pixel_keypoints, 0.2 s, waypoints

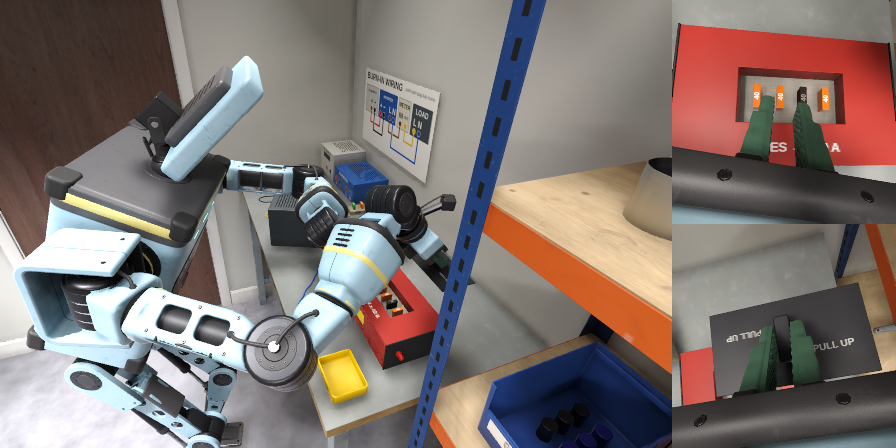R 220 75 768, 59 53 61, 36 51 -78, 13. L 103 129 920, 62 59 51, 19 52 -83, 19. Base. Camera 746, 2 -85 -52

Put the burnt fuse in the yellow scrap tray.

R594491430616535430623543442 L512558474542597488536583487 B500499500
